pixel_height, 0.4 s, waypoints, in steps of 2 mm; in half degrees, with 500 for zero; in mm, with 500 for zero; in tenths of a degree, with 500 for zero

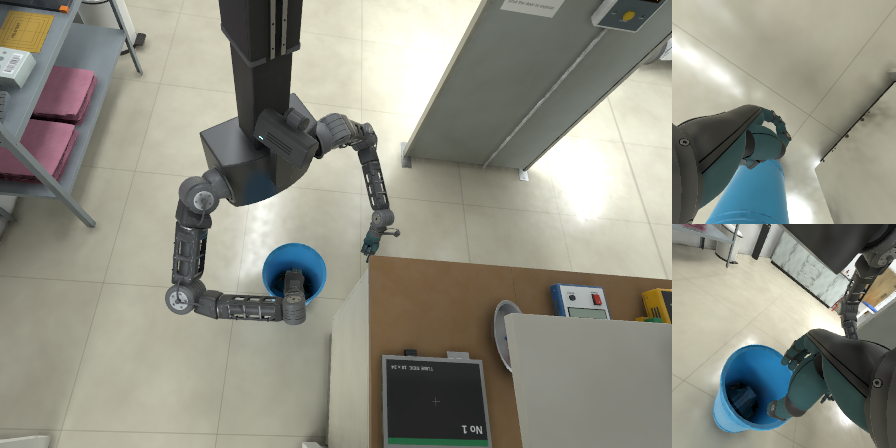R 43 1418 392, 0 100 9, 3 -9 100, 60, tips 15 9 124, 21 84 125, 4 84 125, -12 85 122. L 376 1631 583, -34 41 -84, -14 -91 -39, 0, tips 33 -78 94, 29 -110 121, 6 -40 64, -10 -37 59. Base. Camera 1910, 13 90 42, 99 -15 0

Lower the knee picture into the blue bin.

done
